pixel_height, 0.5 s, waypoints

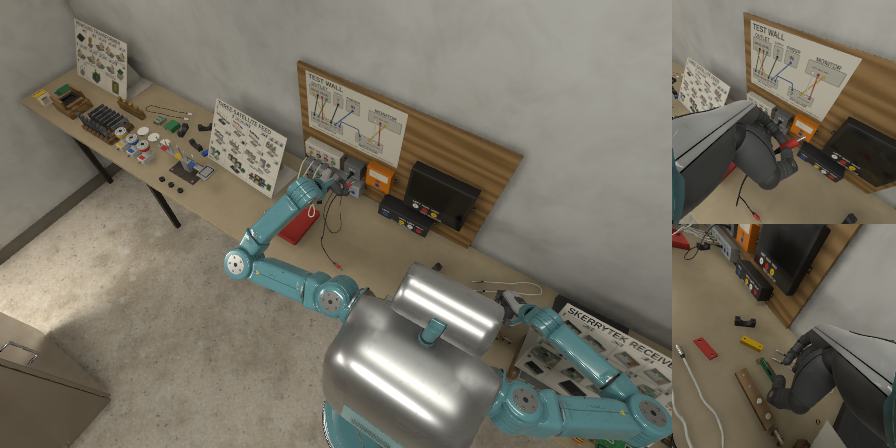R 541 1226 442, -21 98 -1, 11 3 99, 10, tips 18 29 106, 18 65 108, 6 43 74. L 42 956 743, 75 65 10, 29 -19 -94, 0, tips 18 -35 106, 19 -56 108, 7 -46 63. Base. Camera 1418, 0 84 54, 100 -1 0

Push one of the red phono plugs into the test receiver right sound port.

R496309192500500500499t500500500i500500500m500500500 L371209362473497528499t503481488i504518487m500500500 B500500500
